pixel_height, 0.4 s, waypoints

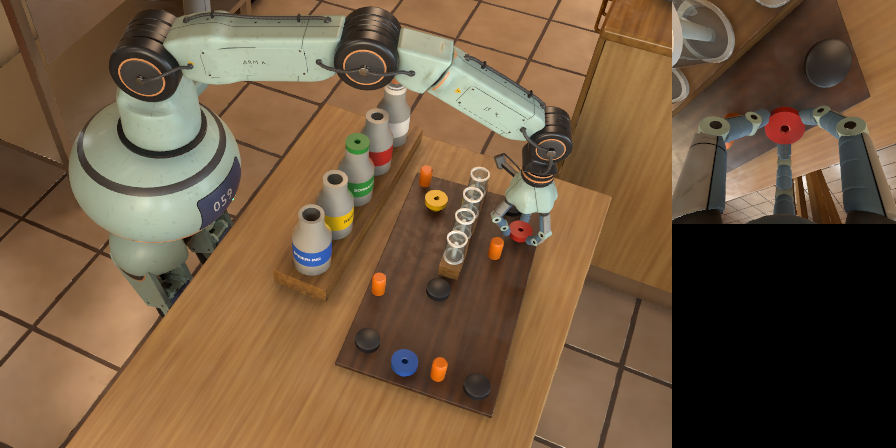R 376 1108 936, 0 100 0, 100 0 7, 38, tips 0 -26 145, 24 14 146, -23 14 145. Base. Camera 1145, 1 76 65, 100 -1 0

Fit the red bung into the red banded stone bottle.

R520226043500500500485t500529485i465479476m535480475 B500500500
